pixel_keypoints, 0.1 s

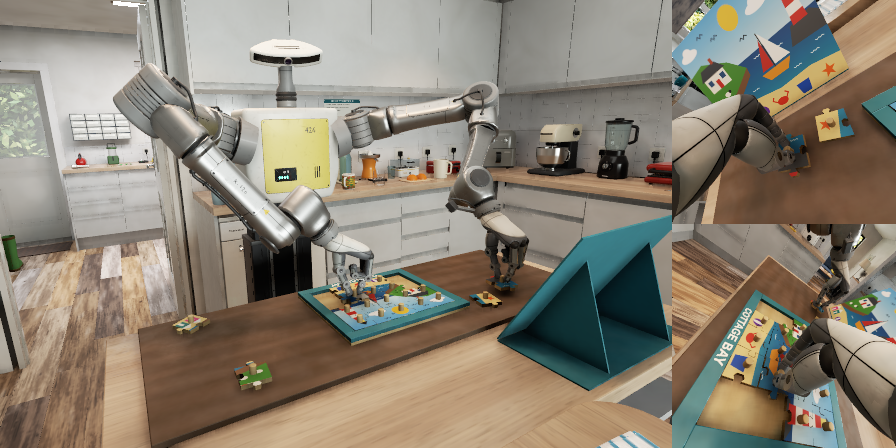R 40 148 909, 6 97 25, 95 -13 28, 0, tips 17 40 135, 17 63 136, 7 47 73, -10 45 65. L 399 121 954, 3 97 24, -56 -18 81, 0, tips 17 -40 134, 17 -63 136, 7 -48 74, -11 -44 65. Base. Camera 412, -3 -97 -24

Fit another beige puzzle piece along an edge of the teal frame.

R514521500t500505499i501494499m500500500r500500500 L668501500t501493498i501507498m500500499r500500499 B500500500
